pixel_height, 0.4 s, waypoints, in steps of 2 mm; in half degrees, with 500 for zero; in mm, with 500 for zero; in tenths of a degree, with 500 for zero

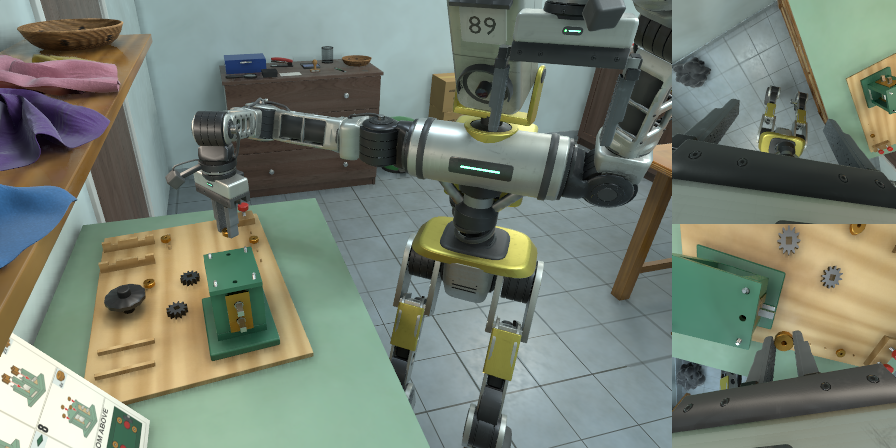R -219 489 803, 0 100 0, -75 0 67, 24. L 247 181 522, 0 100 0, -91 0 40, 110. Base. Camera 1486, 0 51 86, 100 0 0

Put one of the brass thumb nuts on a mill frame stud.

R207236508500482500476 L548126652500500500500 B500500500
